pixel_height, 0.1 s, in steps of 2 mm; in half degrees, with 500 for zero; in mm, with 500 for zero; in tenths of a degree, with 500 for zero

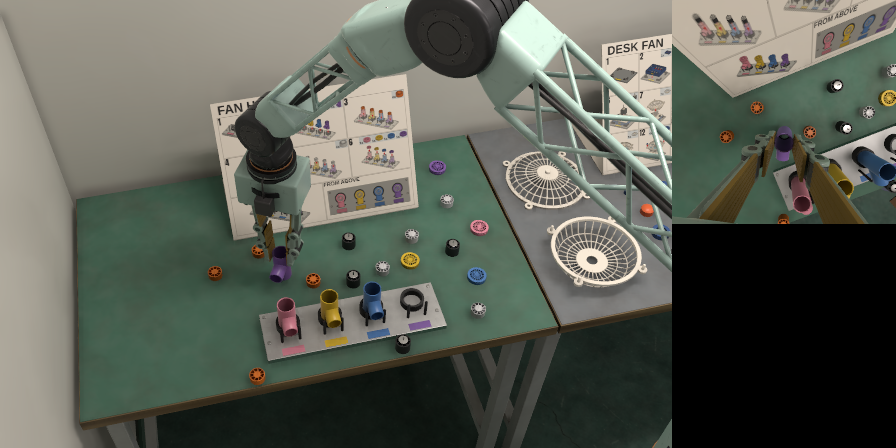R -127 1246 1021, 0 100 0, 96 0 -29, 34. Base. Camera 2144, -1 75 66, 100 1 0

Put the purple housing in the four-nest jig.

R295242466500494500494 B500500500
